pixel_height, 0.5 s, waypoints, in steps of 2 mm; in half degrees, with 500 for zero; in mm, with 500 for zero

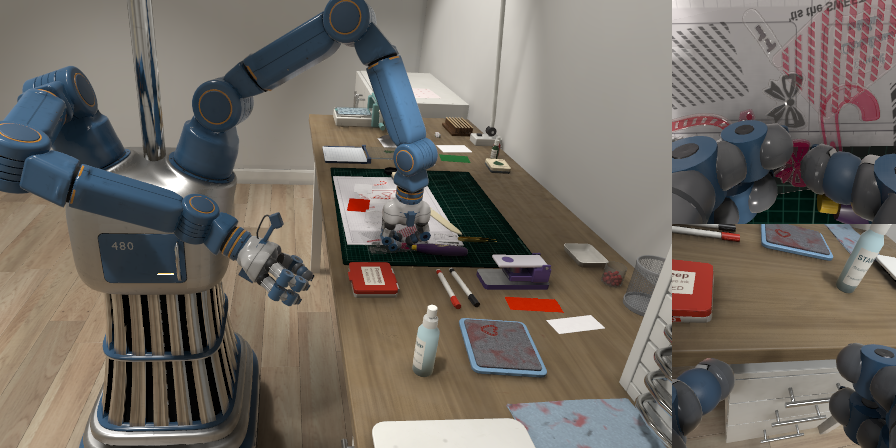R -40 529 828, 88 42 -22, -15 -19 -97, 55, tips 0 -40 116, 15 38 117, -16 39 117. L 185 577 1095, -1 99 12, 99 0 12, 8, tips 0 20 107, 15 -5 107, -15 -15 109. Camera 1345, 2 44 90, 100 -5 0

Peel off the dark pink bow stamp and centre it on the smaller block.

R298280408500500500501t500499500i500500500m500500500 L406228399500499500492t500494496i500501500m501508495
